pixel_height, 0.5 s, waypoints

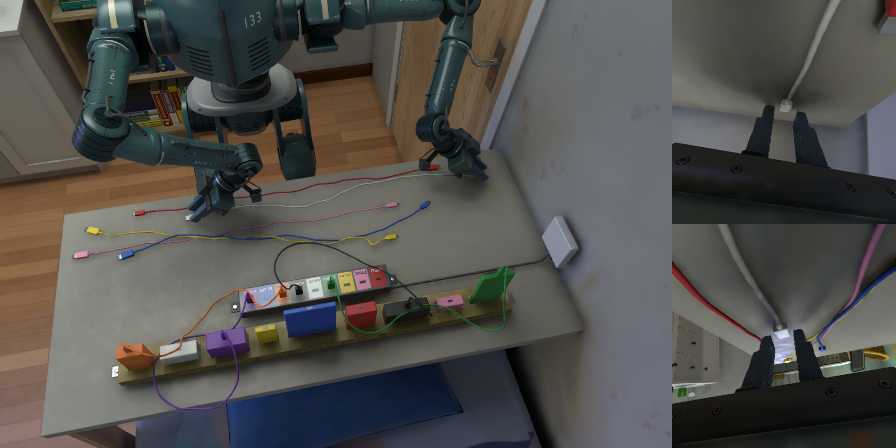R -339 1029 682, -68 71 -19, 27 0 -96, 23. L 370 1029 805, 71 70 -5, 7 0 100, 23. Base. Camera 1052, 0 85 53, 100 0 0

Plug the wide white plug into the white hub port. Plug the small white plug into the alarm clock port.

R195213016500500500500 L480172016 B500500500
